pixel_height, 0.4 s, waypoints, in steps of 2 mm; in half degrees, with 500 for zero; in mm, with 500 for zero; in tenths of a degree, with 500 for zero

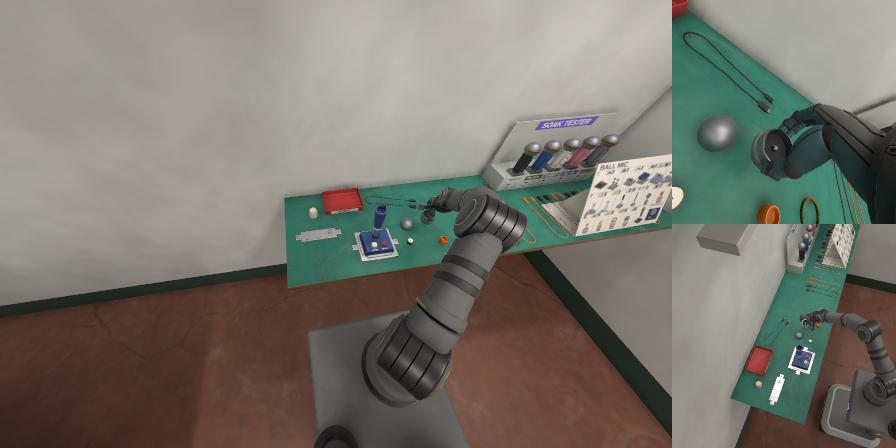R 375 677 598, 1 100 -1, 26 0 97, 46, tips 13 10 105, 20 69 106, 6 69 105. Base. Camera 1557, 0 78 63, 100 0 0

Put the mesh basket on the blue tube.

R421207467500442500485t500507500i500497500m500497500
